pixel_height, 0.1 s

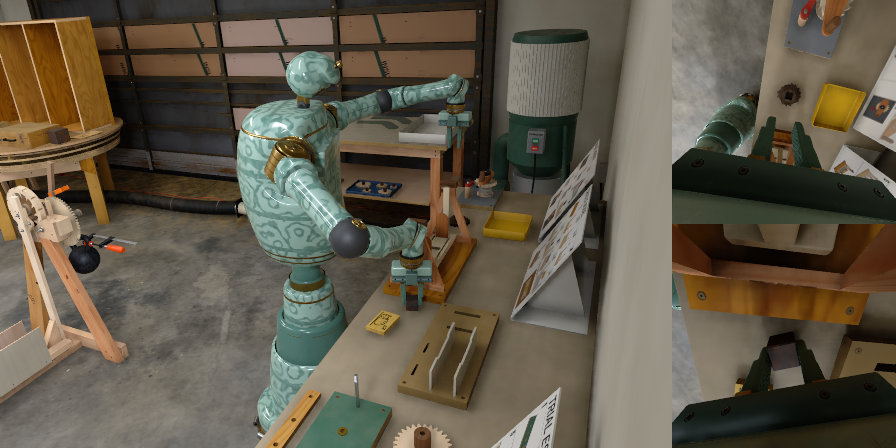R 163 845 1318, 0 100 0, 99 0 -13, 34. L 401 566 1921, 0 100 0, 90 0 -45, 24. Base. Camera 872, -3 41 91, 100 7 0

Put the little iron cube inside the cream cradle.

R411299026500500500466 L454143306500500500500 B500500500
